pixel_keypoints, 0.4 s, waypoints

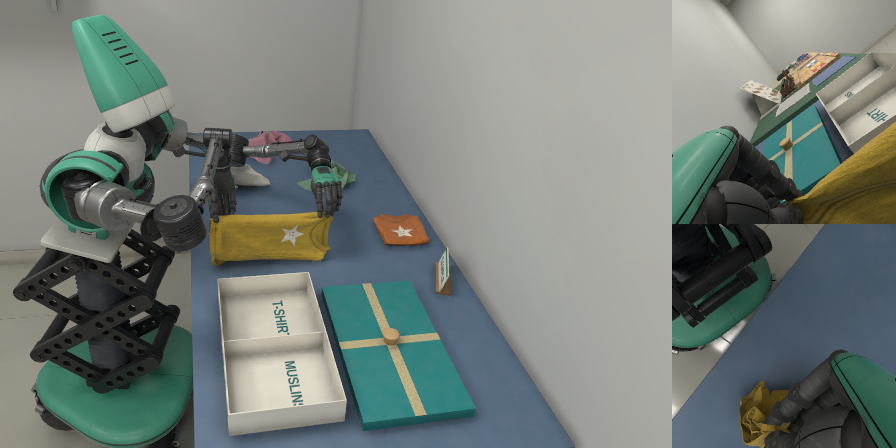R -322 -14 1606, 9 99 -11, -21 13 97, 0, tips 16 39 124, 22 53 126, 2 49 125, -13 47 122, -27 49 109. L -40 -32 1675, 4 100 4, -23 -3 97, 0, tips 15 -38 126, 22 -53 127, 1 -52 126, -13 -47 122, -27 -48 109. Base. Camera 990, 7 -85 -52

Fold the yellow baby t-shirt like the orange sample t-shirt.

R378432513379495514379496514t505540476i496475487m503490494r500500500 L481424514482487514484487514t506454474i496527487m503514493r500500500l500500500 B500500500
